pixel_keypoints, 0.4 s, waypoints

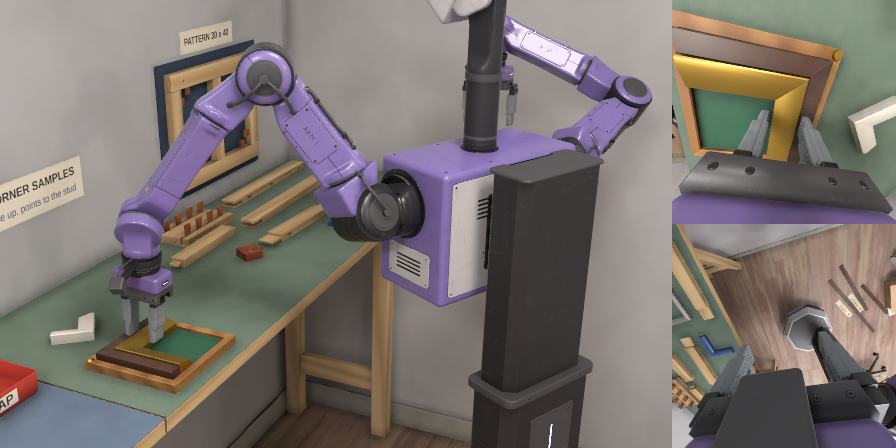R 361 -252 1996, 0 93 36, 88 17 -45, 94. L -345 191 1518, -6 92 39, -90 -21 37, 42. Base. Camera 761, 0 -93 -36

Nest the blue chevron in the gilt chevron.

R653265500 L307559497296643497322655498
